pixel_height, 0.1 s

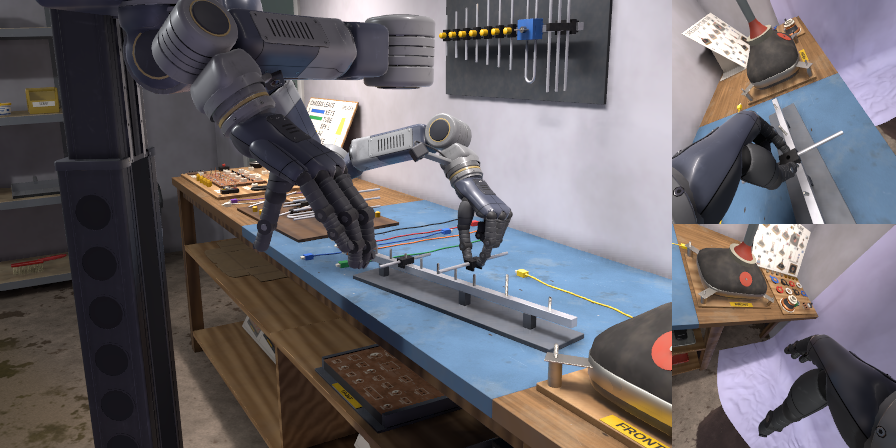R -31 188 660, 0 100 0, 91 0 -42, 96, tips 15 -12 123, 21 106 124, 4 106 125, -13 107 122, -28 104 102. L 230 349 1115, -15 98 -13, -62 1 78, 6, tips 16 -32 124, 16 -60 126, 7 -45 63, -10 -43 56, -22 -42 51. Base. Camera 452, -1 24 97, 100 4 0

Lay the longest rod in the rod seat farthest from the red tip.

R310244264 L475259098499500499494t501490497i501510497m500500500r500500500l500500500
